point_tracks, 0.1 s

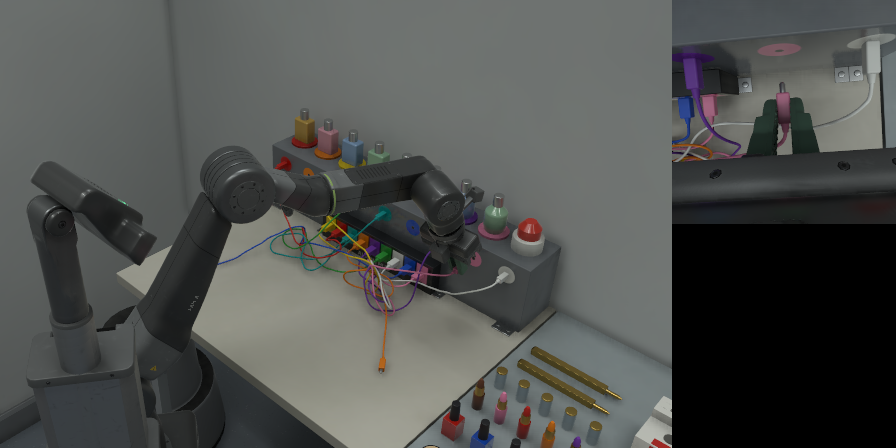R 246 84 1569, 28 58 76, 73 39 -56, 11. Base. Camera 1068, 2 -83 -55
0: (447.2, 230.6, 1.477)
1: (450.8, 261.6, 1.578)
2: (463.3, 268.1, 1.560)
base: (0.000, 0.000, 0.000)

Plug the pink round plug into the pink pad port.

0: (450.3, 228.8, 1.485)
1: (456.2, 260.5, 1.583)
2: (464.2, 264.7, 1.571)
